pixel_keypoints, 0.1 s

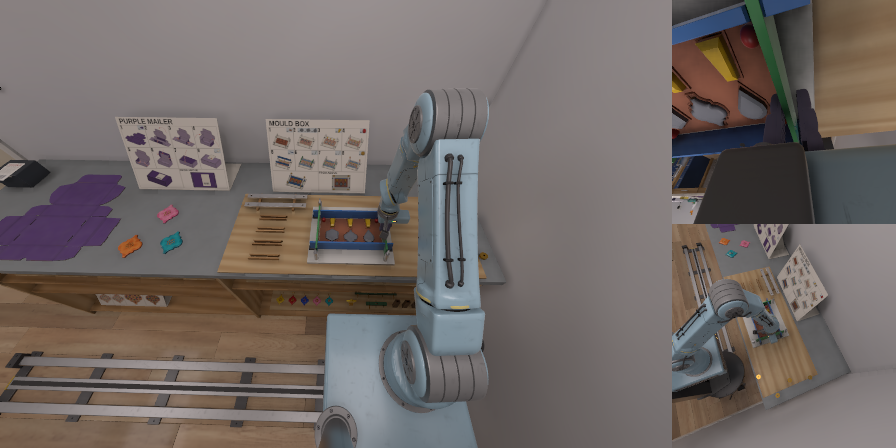R 176 14 841, 0 60 80, 100 2 -1, 13. Base. Head 1 54. Camera 741, 0 -59 -80

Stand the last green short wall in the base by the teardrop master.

R552471494540503495552503495 B500500500
